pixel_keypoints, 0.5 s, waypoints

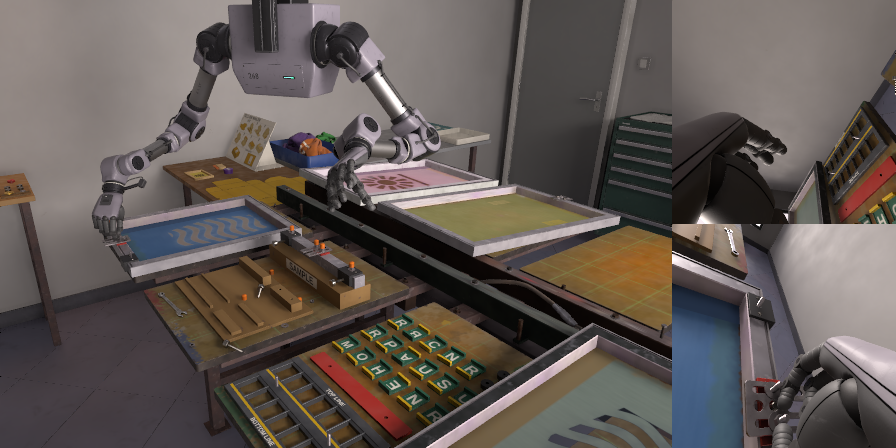R -677 43 1621, 0 93 36, -1 36 -93, 4, tips 15 33 108, 22 59 109, 5 43 74, -11 40 66, -27 37 59. L 38 -42 1164, 30 91 -30, 71 0 70, 96, tips 15 12 123, 26 -105 124, 5 -106 125, -16 -106 122, -40 -102 103. Base. Camera 668, 0 -93 -36

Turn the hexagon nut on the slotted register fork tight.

R276464500283518498280520503t500503500i499493500m500500500r500500500l500500500 L500401500 B500500500
